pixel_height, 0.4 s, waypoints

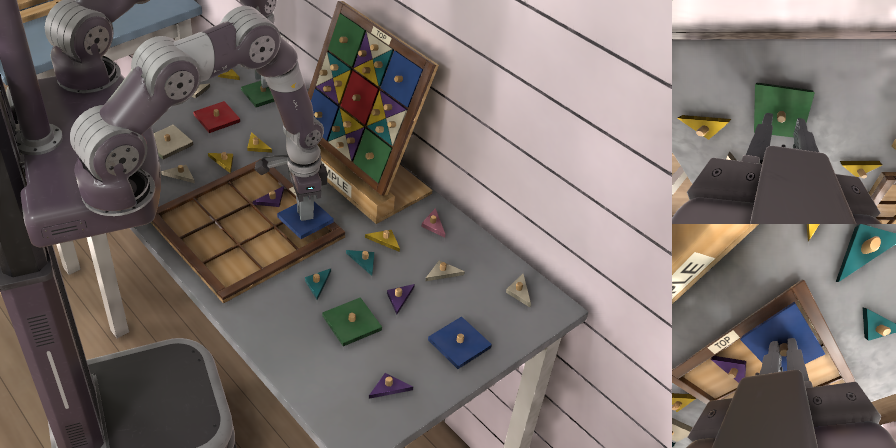R -53 1327 1420, 0 100 0, 27 0 -96, 13. L -173 1336 1932, 0 100 0, 45 0 -89, 32. Base. Camera 1389, 1 69 72, 100 -1 0

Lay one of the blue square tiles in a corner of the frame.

R305211061500500500487 L263077053
